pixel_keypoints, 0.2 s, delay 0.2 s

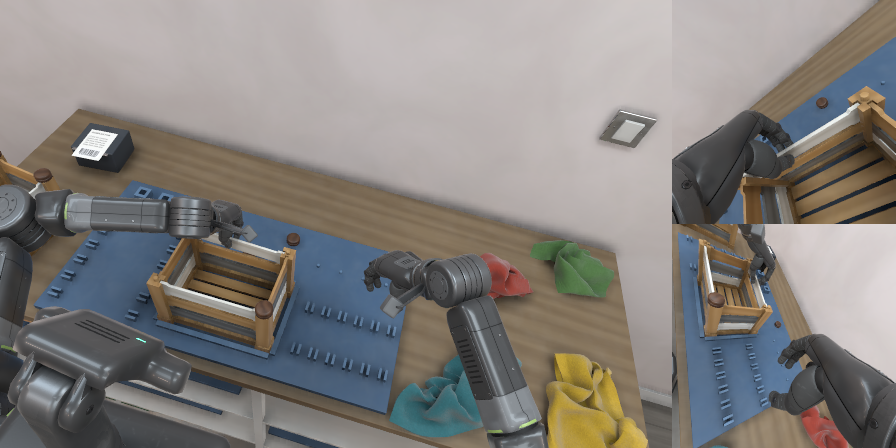R 89 136 862, -12 63 77, -50 -70 50, 44, tips 15 17 124, 24 76 125, 7 76 125, -10 40 66, -21 39 59. L -236 35 1024, -10 61 78, -25 75 -62, 5, tips 15 -37 125, 24 -57 125, 7 -57 125, -10 -42 56, -22 -42 51. Base. Camera 1003, 11 -63 -77

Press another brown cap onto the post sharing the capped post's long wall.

R560553500t500500500i500500500r500500500l500500500 L379431457378501452390475470t500516500i500483500m500483500r500502506l500502504 B500500500
